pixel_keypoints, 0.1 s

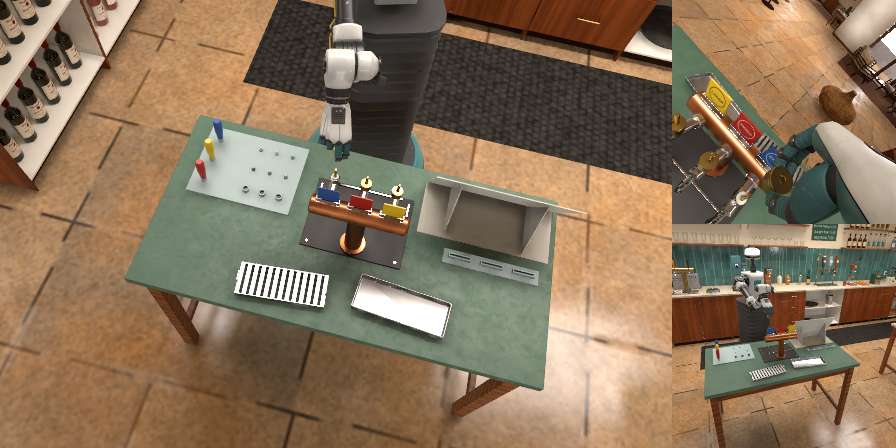R 11 -194 1436, -6 46 89, 2 89 -46, 24, tips 16 25 124, 24 65 126, 7 65 125, -10 42 56, -22 41 51. Base. Camera 1552, 6 -45 -89

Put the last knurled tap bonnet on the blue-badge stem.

R505343500501379498502393503t501516496i498490497m499494498r499500501l501499500
